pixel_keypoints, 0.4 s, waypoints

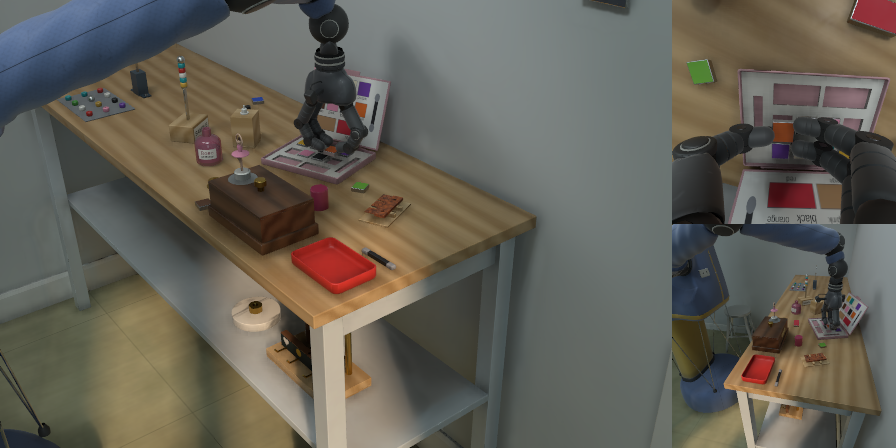R -8 -155 1675, 2 87 50, -82 -27 50, 20, tips 0 -23 159, 15 20 160, -15 20 160. Base. Camera 717, -3 -87 -49

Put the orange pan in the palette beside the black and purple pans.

R494308501501391503491387498t500505498i500497499m500497499 B500500500
